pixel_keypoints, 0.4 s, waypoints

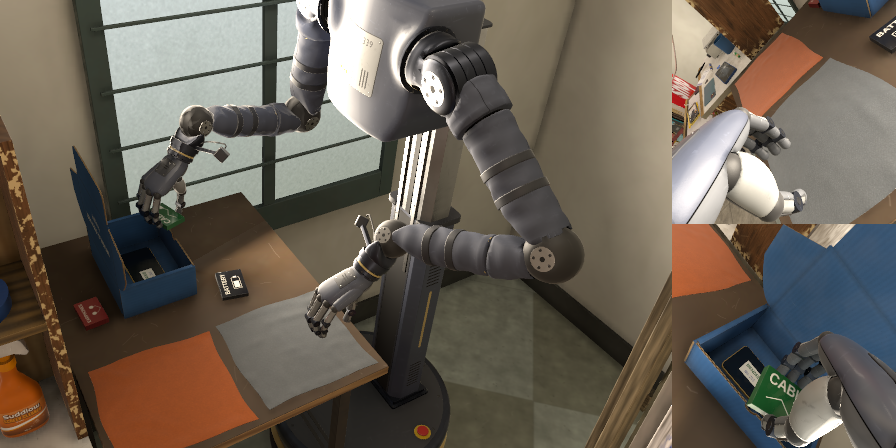R -377 -17 1520, -11 78 62, -64 42 -64, 44, tips 15 13 124, 21 73 125, 4 73 126, -12 73 122, -28 68 109. L -8 194 1378, -7 81 58, 93 -16 34, 50, tips 15 -14 124, 21 -79 126, 4 -79 126, -12 -80 122, -27 -82 109. Base. Camera 1086, 7 -79 -61

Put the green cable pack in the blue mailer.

R300437503314497498293506509t499518497i499492499m499494499r500497499l500500500 L499574500512635501478647499t500500500i500500500m500501500r500499500
